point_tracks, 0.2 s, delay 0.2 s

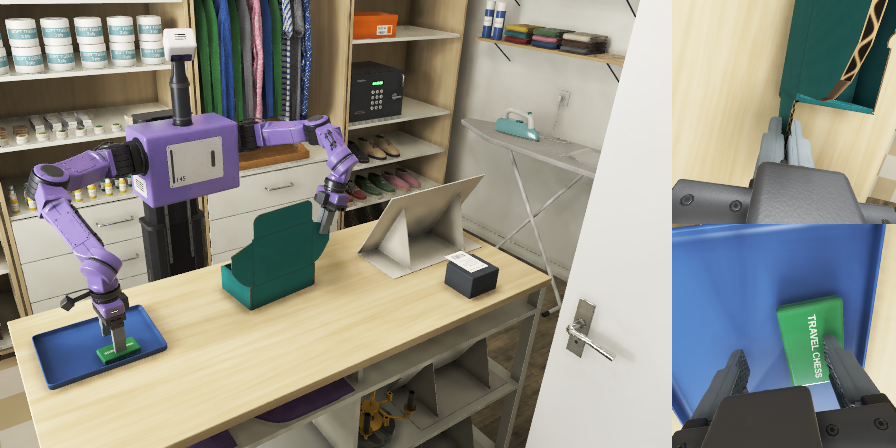R -561 289 1402, -3 90 43, 64 34 -68, 75. L -41 14 1658, -28 92 26, -65 -38 65, 7. Base. Camera 923, 4 -90 -44
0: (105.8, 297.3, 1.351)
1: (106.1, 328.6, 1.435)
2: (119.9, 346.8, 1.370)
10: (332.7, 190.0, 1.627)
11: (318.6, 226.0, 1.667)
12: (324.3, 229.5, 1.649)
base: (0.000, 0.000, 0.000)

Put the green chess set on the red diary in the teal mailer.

0: (103.1, 293.3, 1.330)
1: (106.9, 323.5, 1.419)
2: (120.6, 342.1, 1.355)
10: (332.8, 190.1, 1.627)
11: (318.8, 226.2, 1.666)
12: (324.1, 229.4, 1.650)
